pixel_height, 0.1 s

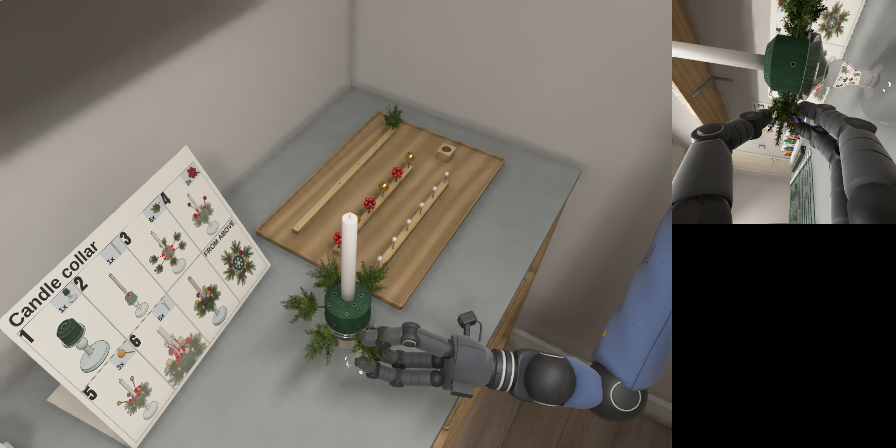R 53 744 442, -98 -7 16, -5 99 9, 31, tips 0 -27 177, 15 27 178, -15 26 178. Base. Camera 898, 0 73 68, 100 0 0

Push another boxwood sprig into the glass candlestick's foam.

R371346154500500500502t500498500i500502500m500502500 B500500500
